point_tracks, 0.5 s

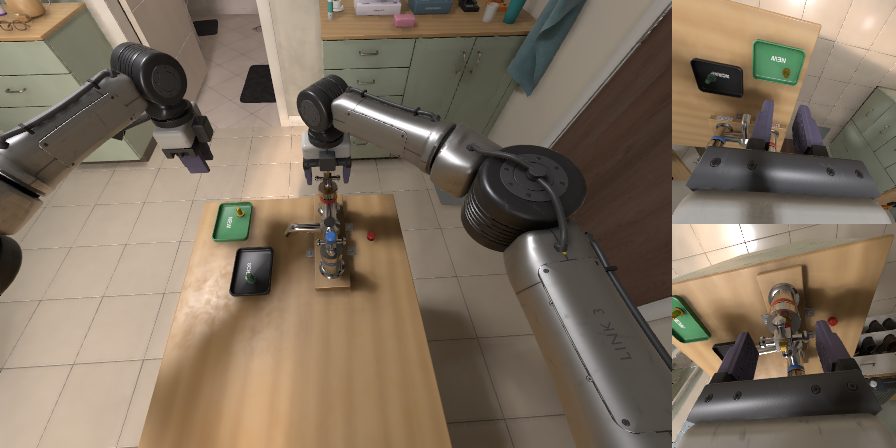R -19 -112 599, 0 56 83, 100 -5 3, 72. L -280 -130 541, 0 55 83, -7 -83 55, 26. Base. Camera 586, 0 -56 -83
0: (324.8, 128.8, 0.500)
1: (306.4, 174.8, 0.598)
2: (346.6, 172.9, 0.601)
10: (168.3, 106.2, 0.441)
11: (201.4, 152.3, 0.554)
12: (196.6, 168.1, 0.528)
base: (0.000, 0.000, 0.000)

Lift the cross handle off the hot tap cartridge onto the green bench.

0: (324.4, 131.7, 0.505)
1: (311.8, 176.4, 0.603)
2: (340.9, 175.1, 0.605)
